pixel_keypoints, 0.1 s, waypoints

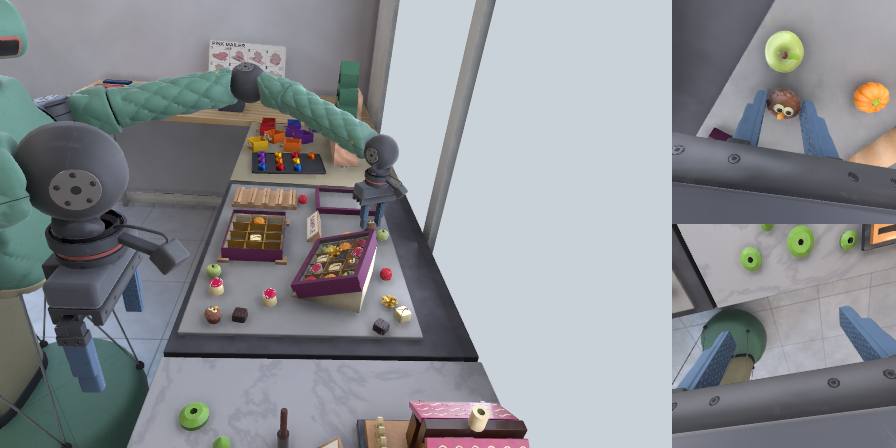R -255 131 478, -9 86 50, 6 51 -86, 110. L 96 -4 1156, -9 86 50, -88 16 -44, 35. Base. Camera 1428, 9 -86 -50

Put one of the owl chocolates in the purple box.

R259540500300612500255738499 L535433491523494493538490490 B500499500
